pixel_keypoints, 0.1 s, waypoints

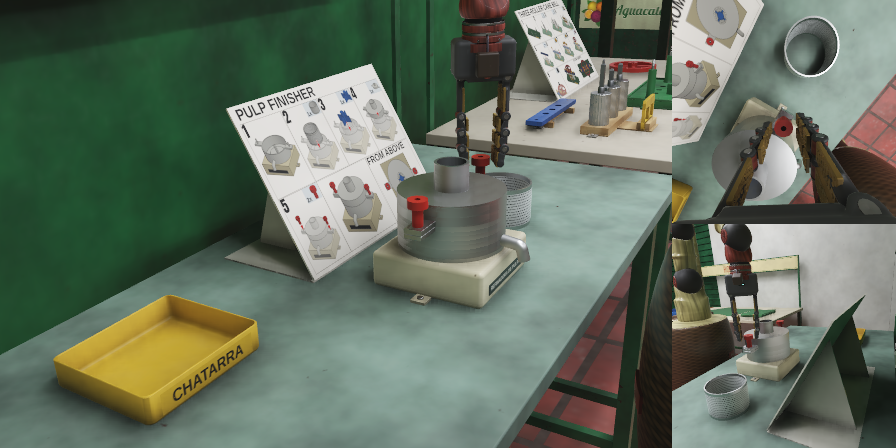R 232 -115 1173, 6 93 37, 100 -5 -2, 39. Base. Camera 510, -5 -93 -37

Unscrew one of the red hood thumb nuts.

R644280500630387518657397482 B500501500
